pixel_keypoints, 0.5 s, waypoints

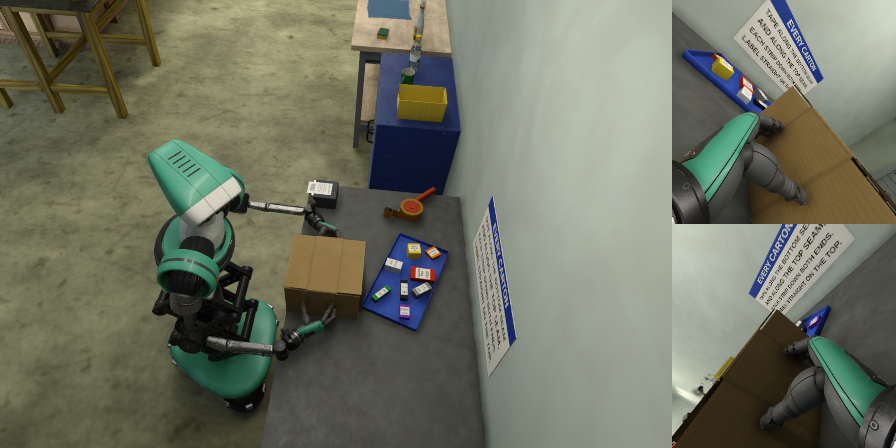R -68 311 1795, 14 -75 64, 99 11 -9, 96, tips 15 -12 123, 21 103 125, 4 106 125, -13 106 121, -27 100 104. L -30 94 1986, -8 76 -65, -100 -5 6, 96, tips 15 11 123, 21 -104 125, 4 -105 125, -12 -106 121, -28 -104 102. Base. Camera 2457, 3 -65 -76

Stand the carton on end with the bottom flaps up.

R476656493467611492497618496t498502500i500503499m501500500r500500500l499503499 L494496492478526490506531494t500501500i500499500m499500501r500500500l500500500 B500500500
